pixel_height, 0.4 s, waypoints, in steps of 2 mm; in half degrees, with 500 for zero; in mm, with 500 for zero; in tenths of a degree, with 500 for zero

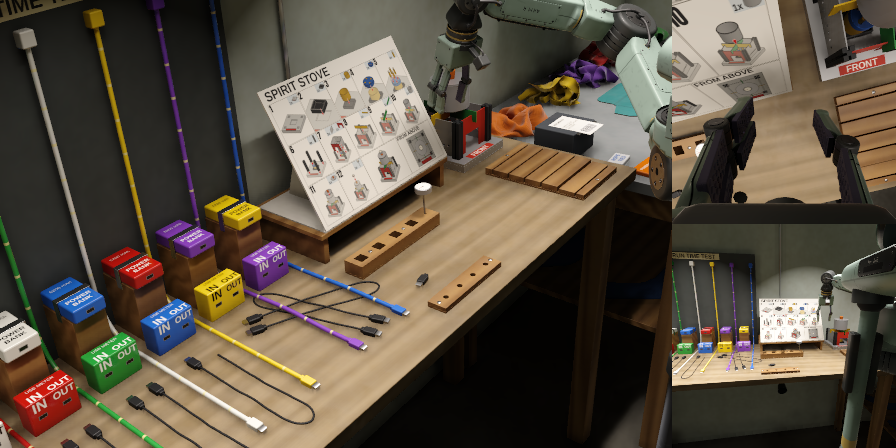R 200 616 1625, -14 97 21, 83 0 56, 58. Base. Camera 1703, -4 49 87, 100 8 0

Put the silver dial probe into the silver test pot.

R428155506507499506500 B500500500
